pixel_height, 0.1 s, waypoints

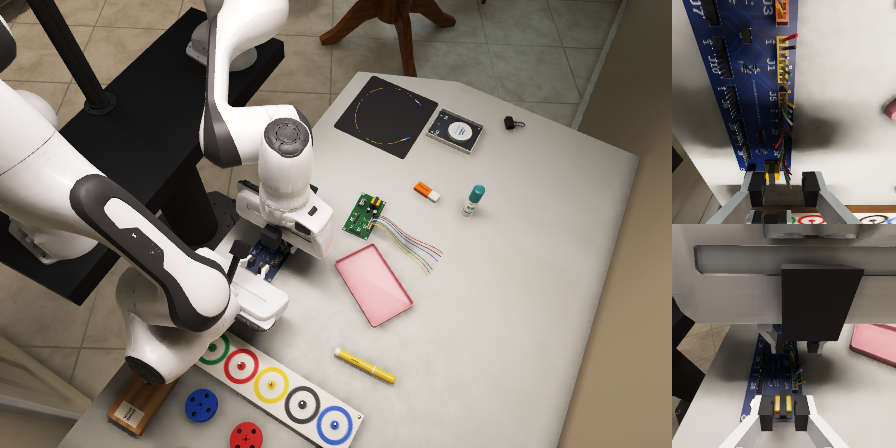R -124 797 352, 46 41 79, 87 0 -50, 16. L -75 798 406, -8 99 -14, 87 0 -50, 30. Camera 859, 3 87 49, 100 -4 0

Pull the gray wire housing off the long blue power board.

R257265051500500500500 L280246047500500500500
